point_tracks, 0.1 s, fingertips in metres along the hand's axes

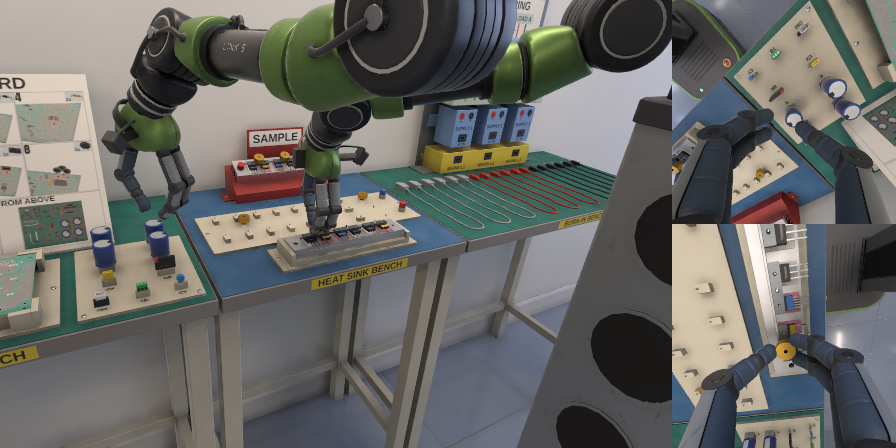R -34 -5 769, -7 90 42, 45 41 -80, 14, tips 0 -16 146, 12 15 147, -12 15 147. L -269 -30 659, -7 90 44, -96 -18 22, 24, tips 0 21 146, 12 -20 147, -12 -20 146. Base. Camera 392, 7 -90 -43
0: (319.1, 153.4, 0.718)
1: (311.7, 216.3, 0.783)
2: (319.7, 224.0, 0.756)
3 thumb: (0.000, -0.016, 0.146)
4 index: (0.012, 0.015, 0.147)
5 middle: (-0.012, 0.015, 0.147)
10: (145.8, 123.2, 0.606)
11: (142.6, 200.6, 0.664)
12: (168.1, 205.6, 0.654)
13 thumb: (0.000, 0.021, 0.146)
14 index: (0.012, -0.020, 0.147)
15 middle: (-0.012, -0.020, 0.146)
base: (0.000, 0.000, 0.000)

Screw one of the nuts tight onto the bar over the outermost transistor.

0: (319.8, 153.2, 0.718)
1: (316.8, 217.5, 0.778)
2: (315.2, 222.2, 0.760)
3 thumb: (0.000, -0.011, 0.144)
4 index: (0.012, 0.012, 0.146)
5 middle: (-0.012, 0.012, 0.147)
10: (145.6, 123.3, 0.606)
11: (142.5, 200.7, 0.663)
12: (168.0, 205.7, 0.654)
